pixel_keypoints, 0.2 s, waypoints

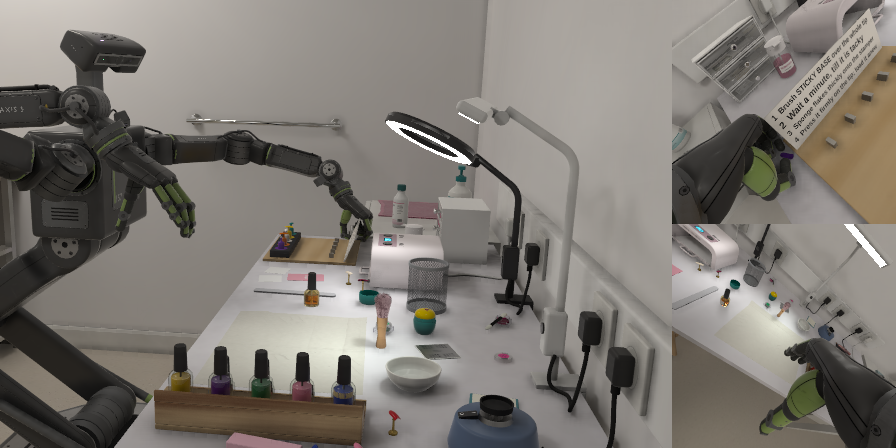R -304 4 1142, -3 98 21, 100 5 -8, 96, tips 15 -12 123, 21 106 124, 4 106 125, -13 107 122, -28 104 102. L 53 54 1957, -9 99 7, -88 -11 45, 3, tips 18 -34 106, 18 -61 108, 6 -43 74, -10 -40 66, -22 -39 60. Base. Camera 455, 3 -98 -21

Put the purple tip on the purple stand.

R317396500 L521466500515527499520527501t500500500i501504500m500500500r500500500l500500500 B500500500
